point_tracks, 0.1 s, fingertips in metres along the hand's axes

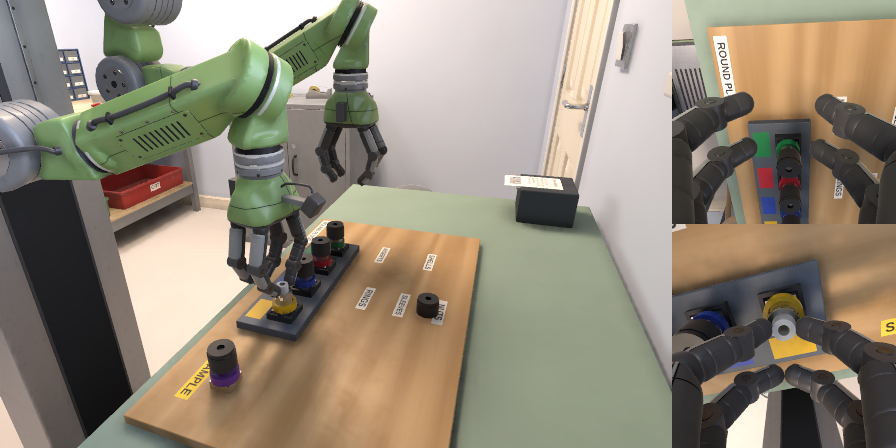R -87 73 573, 3 91 41, -54 35 -76, 14, tips 18 -15 147, 18 16 147, -18 8 144, -18 -8 144. L 28 -94 786, 2 91 41, 91 15 -39, 41, tips 19 28 146, 18 -29 147, -18 -28 147, -18 28 147. Base. Camera 374, -2 -91 -40
0: (262.4, 193.9, 0.524)
1: (278.9, 271.5, 0.586)
2: (262.4, 282.9, 0.560)
3 thumb: (0.018, -0.015, 0.147)
4 index: (0.018, 0.016, 0.147)
5 middle: (-0.018, 0.008, 0.144)
6 ring: (-0.018, -0.008, 0.144)
10: (349.8, 106.5, 0.737)
11: (365.5, 174.3, 0.774)
12: (335.3, 170.8, 0.798)
13 thumb: (0.019, 0.028, 0.146)
14 index: (0.018, -0.029, 0.147)
15 middle: (-0.018, -0.028, 0.147)
16 ring: (-0.018, 0.028, 0.147)
base: (0.000, 0.000, 0.000)

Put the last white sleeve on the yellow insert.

0: (262.4, 194.0, 0.524)
1: (280.5, 270.6, 0.589)
2: (260.6, 284.3, 0.557)
3 thumb: (0.018, -0.021, 0.147)
4 index: (0.018, 0.021, 0.147)
5 middle: (-0.018, 0.015, 0.145)
6 ring: (-0.018, -0.015, 0.145)
10: (349.7, 106.5, 0.737)
11: (365.5, 174.3, 0.774)
12: (335.2, 170.8, 0.798)
13 thumb: (0.019, 0.029, 0.147)
15 middle: (-0.018, -0.027, 0.147)
16 ring: (-0.018, 0.028, 0.146)
